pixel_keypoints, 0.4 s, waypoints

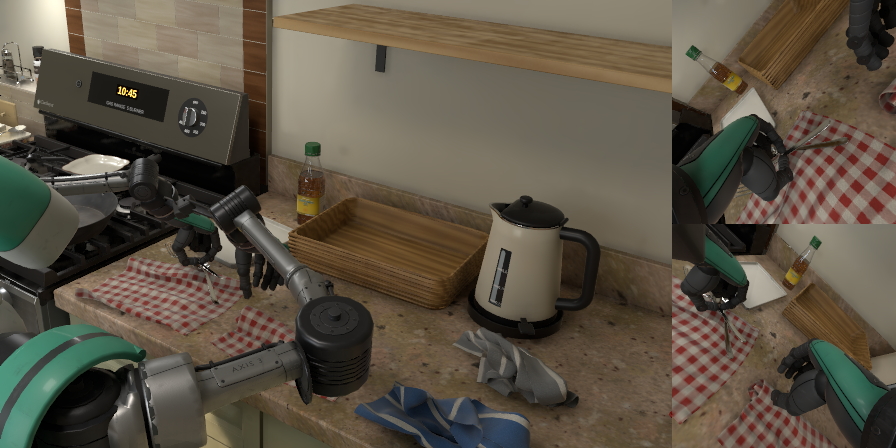R -148 111 1283, -10 90 43, 39 -36 85, 26, tips 15 26 125, 21 67 125, 4 67 125, -13 68 122, -28 70 109. L -275 84 1418, -9 92 39, -76 19 -62, 0, tips 17 -39 105, 19 -57 108, 6 -45 65, -10 -42 58, -22 -41 53. Base. Camera 1638, 4 -91 -42

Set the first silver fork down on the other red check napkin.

R421502500412598502422584498t500501500i500500500m500500500r500501500l500500500 L333489480329577478339571483t500498499i500503498r500500500l500500500
